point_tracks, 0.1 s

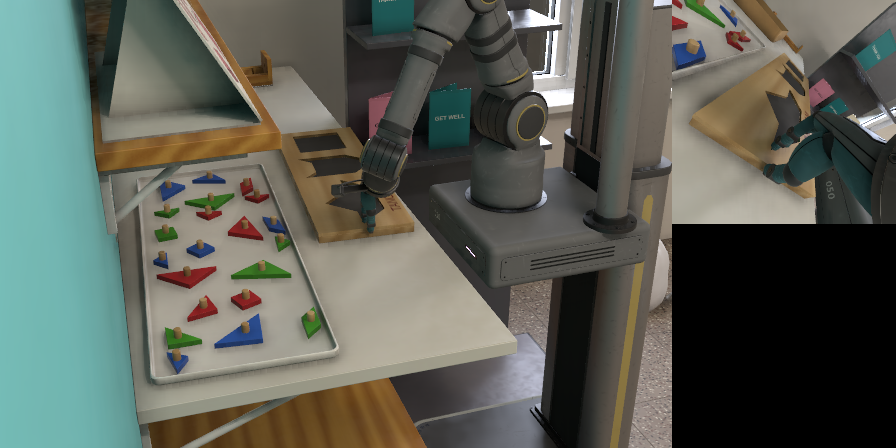R 63 -6 1615, 2 84 54, -5 -54 84, 27, tips 14 18 104, 21 48 107, 7 67 106. Base. Camera 736, -3 -90 -44
0: (369.3, 162.4, 1.550)
1: (370.3, 226.7, 1.595)
2: (368.1, 212.8, 1.634)
3: (0.014, 0.018, 0.104)
4: (0.021, 0.048, 0.107)
5: (0.007, 0.067, 0.106)
base: (0.000, 0.000, 0.000)

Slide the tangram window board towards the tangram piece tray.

0: (379.8, 176.6, 1.497)
1: (380.5, 240.8, 1.547)
2: (378.7, 230.8, 1.574)
3: (0.015, 0.029, 0.102)
4: (0.019, 0.036, 0.103)
5: (0.005, 0.056, 0.103)
